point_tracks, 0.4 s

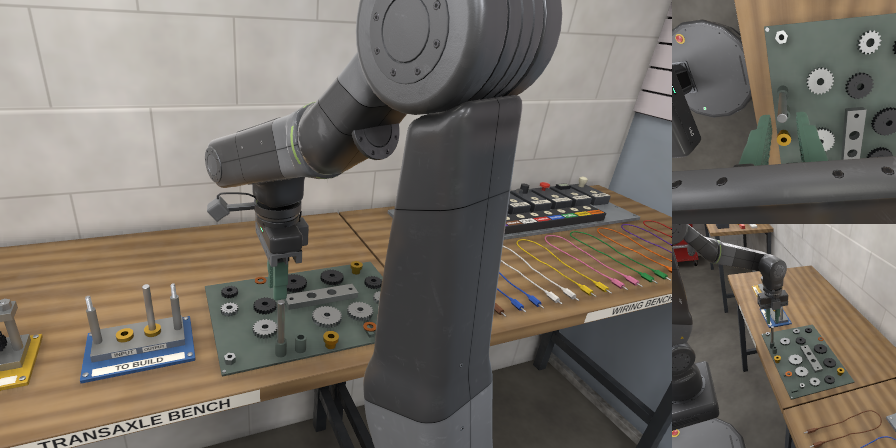R -95 100 726, -6 89 45, -35 -44 83, 25. Base. Camera 564, 6 -89 -45
0: (276.8, 218.6, 0.672)
1: (279.8, 292.8, 0.707)
2: (273.1, 277.4, 0.745)
base: (0.000, 0.000, 0.000)

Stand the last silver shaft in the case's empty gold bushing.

0: (281.6, 223.8, 0.676)
1: (284.8, 297.4, 0.711)
2: (277.9, 281.9, 0.748)
